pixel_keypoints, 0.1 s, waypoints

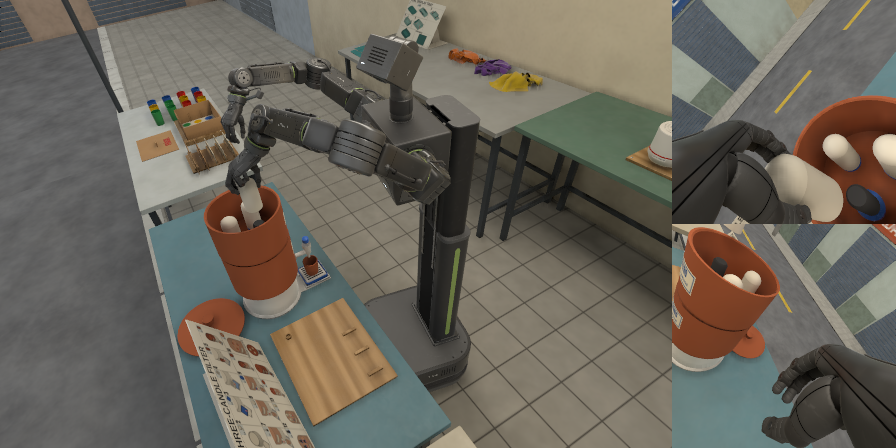R -344 -306 1414, 11 74 66, -49 62 -61, 22, tips 13 22 105, 20 57 105, 5 56 105, -8 34 56, -18 33 50. L -239 -101 1073, 11 74 66, 96 -26 13, 44, tips 12 -11 104, 20 -67 105, 5 -68 105, -9 -36 47, -18 -35 42. Base. Camera 1858, -11 -74 -66

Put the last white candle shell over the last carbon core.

R393324500408365502398376498t500498499i500500500r500500500l500500499 L403406558423457553407463554t501488498i499506499m500507498r501501501l500500500 B500500500
